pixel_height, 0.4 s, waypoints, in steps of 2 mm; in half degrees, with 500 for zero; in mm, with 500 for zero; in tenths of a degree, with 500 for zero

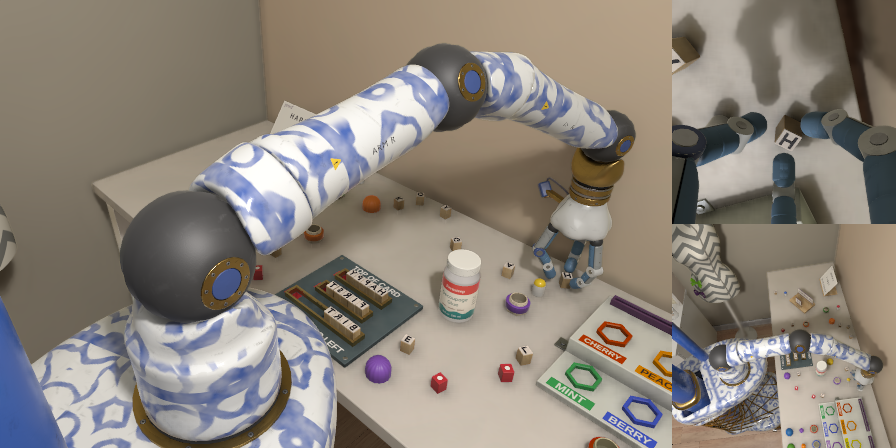R 391 601 737, 0 100 -1, 99 0 -13, 30, tips 0 -23 147, 20 11 147, -20 12 147. Base. Camera 1361, 0 56 83, 100 0 0

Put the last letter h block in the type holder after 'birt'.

R564273378500500500499t500501500i499499500m501499500
